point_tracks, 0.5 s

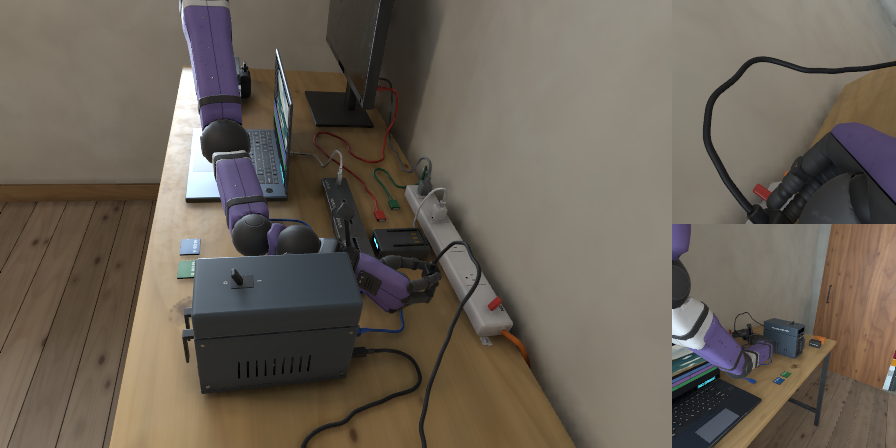R 164 90 752, 87 -3 50, 41 60 -69, 22, tips 12 19 124, 21 56 121, 4 55 122, -8 26 68, -19 29 65. Base. Camera 595, 12 -77 -63
0: (373.0, 281.7, 0.692)
1: (423.8, 267.1, 0.766)
2: (437.5, 283.6, 0.738)
3: (0.012, 0.019, 0.124)
4: (0.021, 0.056, 0.121)
5: (0.004, 0.055, 0.122)
6: (-0.008, 0.026, 0.068)
7: (-0.019, 0.029, 0.065)
base: (0.000, 0.000, 0.000)

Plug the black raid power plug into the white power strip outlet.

0: (414.5, 272.3, 0.715)
1: (462.5, 261.1, 0.784)
2: (471.9, 271.3, 0.765)
3: (0.014, 0.037, 0.121)
4: (0.021, 0.047, 0.118)
5: (0.005, 0.046, 0.118)
6: (-0.009, 0.026, 0.068)
7: (-0.017, 0.029, 0.064)
